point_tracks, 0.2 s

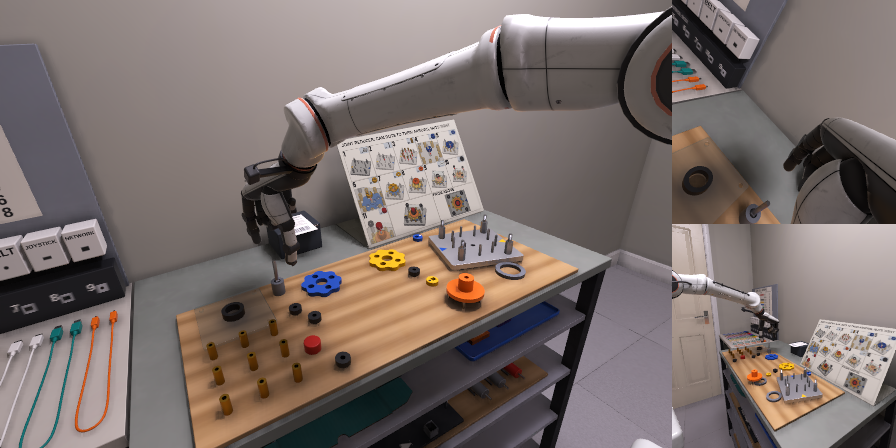R -131 43 720, 3 89 46, -70 -30 64, 66, tips 22 6 176, 22 125 178, 8 62 105, -14 57 94, -30 55 85. Base. Camera 1257, -8 -91 -42
0: (263.8, 189.6, 0.665)
1: (284.0, 251.6, 0.692)
2: (259.4, 237.3, 0.747)
3: (0.022, 0.006, 0.176)
4: (0.022, 0.125, 0.178)
5: (0.008, 0.062, 0.105)
6: (-0.014, 0.057, 0.094)
7: (-0.030, 0.055, 0.085)
base: (0.000, 0.000, 0.000)

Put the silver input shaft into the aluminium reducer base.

0: (264.4, 193.4, 0.668)
1: (281.9, 253.4, 0.700)
2: (262.1, 241.6, 0.745)
3: (0.022, 0.018, 0.176)
4: (0.022, 0.112, 0.178)
